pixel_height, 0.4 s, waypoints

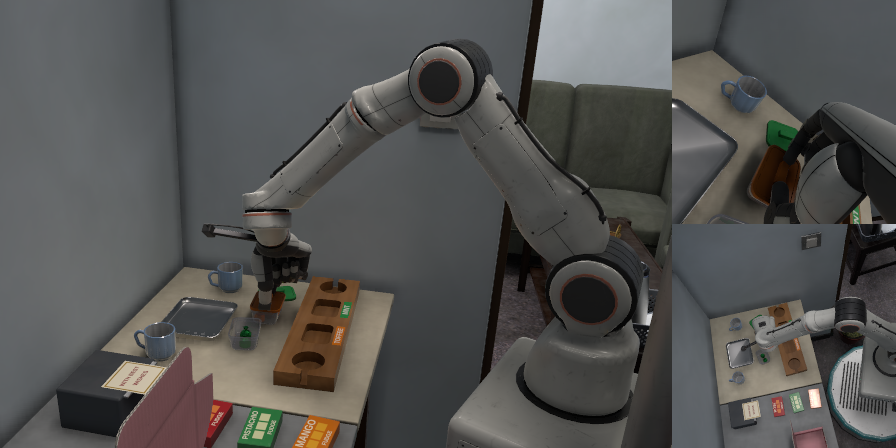R -113 670 1243, -1 100 2, 12 -1 99, 15, tips 24 41 154, 25 91 156, 9 64 89, -14 60 80, -31 59 72. Base. Camera 708, 1 37 93, 100 -4 0

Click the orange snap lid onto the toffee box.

R270307023500500500485t501507498i501494498m500499500r500500500l501500500 B500500500
